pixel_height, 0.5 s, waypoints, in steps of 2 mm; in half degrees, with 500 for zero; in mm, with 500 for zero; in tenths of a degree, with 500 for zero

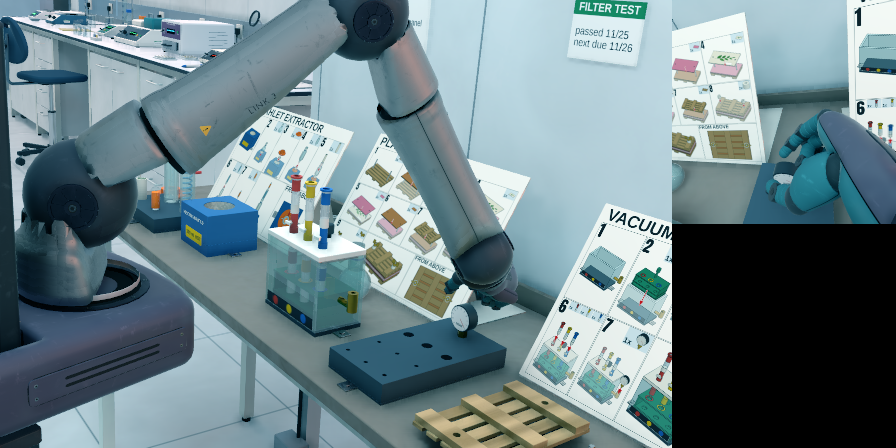R 228 432 1126, -36 65 67, 88 0 47, 17, tips 15 25 124, 15 70 126, 6 43 74, -10 40 66, -21 39 59. Base. Camera 1340, 2 29 96, 100 -7 0

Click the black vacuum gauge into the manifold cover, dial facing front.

R466315426496487499499t500500500i500500500m500500500r500500500l499500500 B500500500
